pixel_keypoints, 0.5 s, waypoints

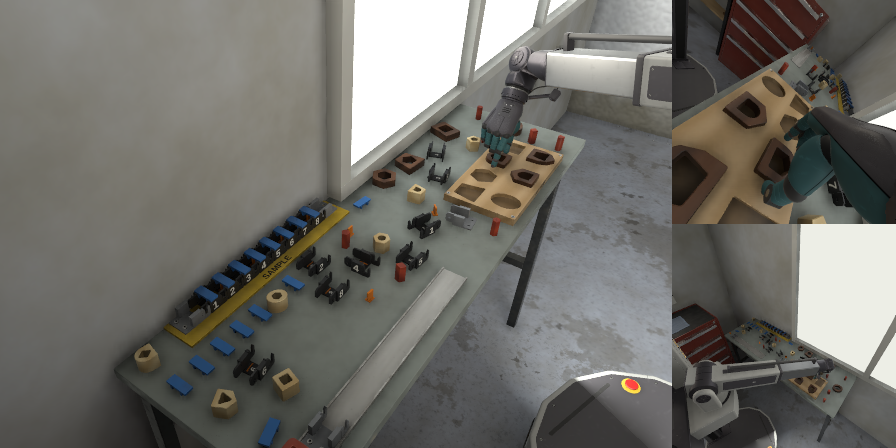R 415 -172 1394, -1 78 62, -57 51 -65, 41, tips 15 7 122, 15 88 122, 7 36 86, -9 31 78, -18 31 69. Base. Camera 761, 0 -79 -62

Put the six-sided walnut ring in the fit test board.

R667315480662373484651390480t500498500i500502500m500500500r500500500l500501502 B500500500
